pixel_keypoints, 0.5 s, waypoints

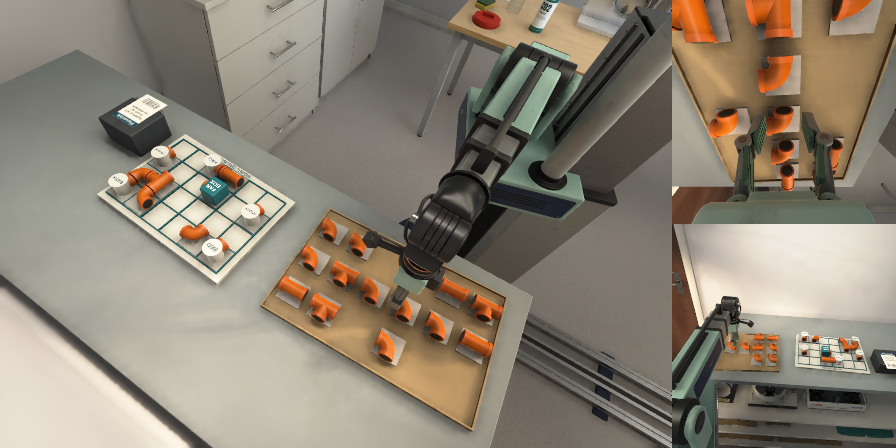R 131 138 693, -10 55 83, 49 -70 52, 46. Base. Camera 711, 10 -55 -83

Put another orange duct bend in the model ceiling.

R573574553551629546564591544 B500500500
